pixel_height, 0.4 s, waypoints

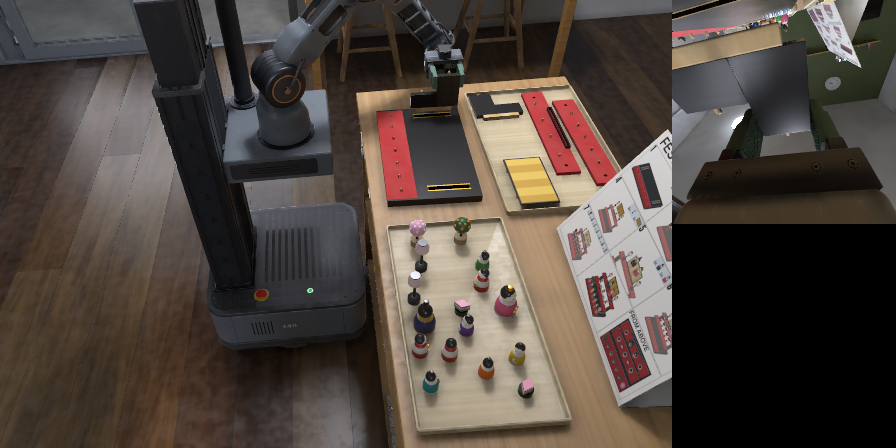R 240 840 1323, 3 2 -100, 100 -1 3, 57. Base. Camera 962, -4 72 70, 100 6 0

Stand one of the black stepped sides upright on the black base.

R446081116498499501490 B500500499
